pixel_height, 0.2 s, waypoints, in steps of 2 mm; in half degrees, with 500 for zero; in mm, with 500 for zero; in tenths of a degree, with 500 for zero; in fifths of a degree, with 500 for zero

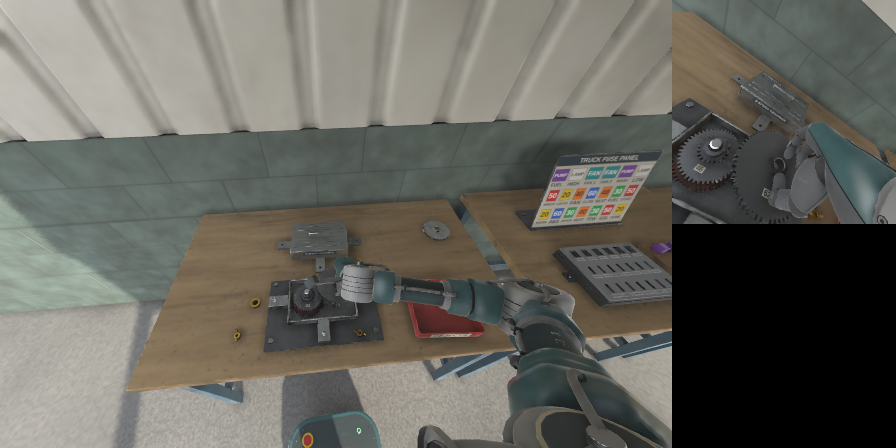R 9 634 342, -8 100 1, -8 -2 100, 13, tips 19 26 108, 17 65 109, 6 45 63, -10 42 56, -22 41 51. Base. Head -8 47. Camera 1567, 0 73 68, 100 0 0

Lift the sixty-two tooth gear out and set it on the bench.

R352274466500500500487t502523487i506478484m500500500r500500500l500500500
